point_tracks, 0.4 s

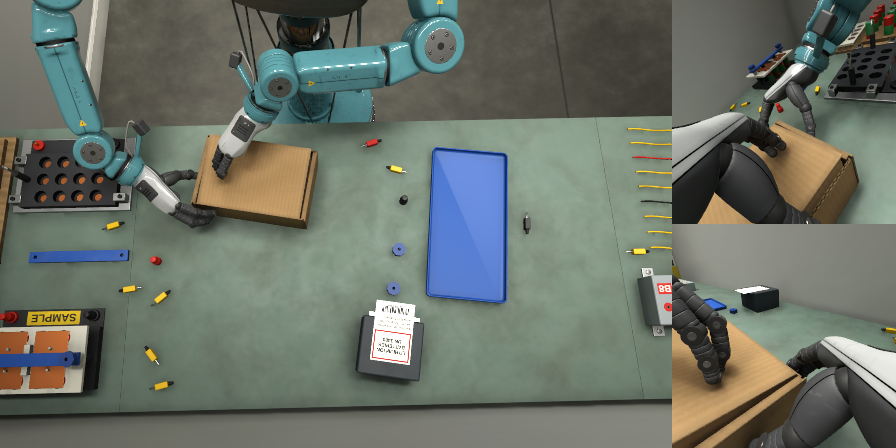R -284 -61 1001, 61 -4 79, 36 90 -23, 76, tips 15 1 124, 21 92 125, 4 92 125. L -212 -155 973, -23 11 97, 51 -83 22, 87, tips 15 3 124, 21 -98 125, 4 -100 125. Base. Camera 1007, 0 -24 -97
0: (149.7, 193.9, 0.906)
1: (195.0, 174.4, 1.012)
2: (208.5, 214.6, 0.989)
3: (0.015, 0.001, 0.124)
4: (0.021, 0.092, 0.125)
5: (0.004, 0.092, 0.125)
10: (234.3, 130.6, 0.857)
11: (247.1, 128.0, 0.984)
12: (218.3, 169.0, 0.961)
13: (0.015, 0.003, 0.124)
14: (0.021, -0.098, 0.125)
15: (0.004, -0.100, 0.125)
base: (0.000, 0.000, 0.000)

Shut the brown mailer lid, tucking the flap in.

0: (149.7, 194.1, 0.906)
1: (195.0, 174.6, 1.012)
2: (208.4, 214.6, 0.989)
3: (0.015, 0.002, 0.124)
10: (233.7, 139.1, 0.864)
11: (247.3, 128.8, 0.988)
12: (220.2, 171.1, 0.975)
13: (0.015, 0.004, 0.124)
14: (0.021, -0.097, 0.125)
15: (0.004, -0.097, 0.126)
